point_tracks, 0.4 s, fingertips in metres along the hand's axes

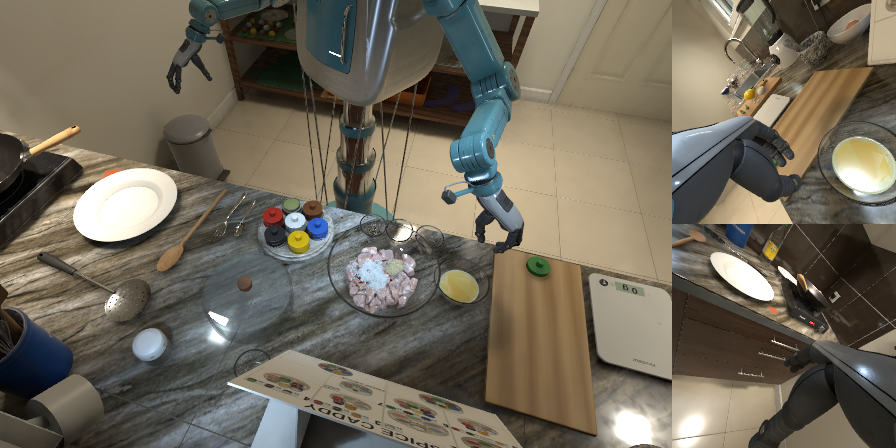R -478 -469 1277, 1 63 78, -79 48 -38, 96, tips 15 -12 123, 21 106 124, 4 106 125. L 343 40 846, 0 63 78, -83 -43 35, 22, tips 16 -28 124, 24 -65 125, 7 -66 125. Base. Camera 796, -1 -63 -78
0: (180.5, 47.2, 1.183)
1: (207.9, 76.8, 1.299)
2: (175.6, 88.7, 1.254)
3 thumb: (0.015, -0.012, 0.123)
4 index: (0.021, 0.106, 0.124)
5 middle: (0.004, 0.106, 0.125)
10: (508.8, 205.1, 0.752)
11: (480.5, 236.8, 0.853)
12: (498.9, 245.3, 0.838)
13 thumb: (0.016, -0.028, 0.124)
14 index: (0.024, -0.065, 0.125)
15 middle: (0.007, -0.066, 0.125)
base: (0.000, 0.000, 0.000)

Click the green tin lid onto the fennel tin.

0: (180.6, 47.2, 1.183)
1: (208.0, 76.8, 1.299)
2: (175.7, 88.7, 1.254)
10: (559.7, 210.5, 0.758)
11: (525.4, 243.3, 0.856)
12: (545.3, 248.3, 0.847)
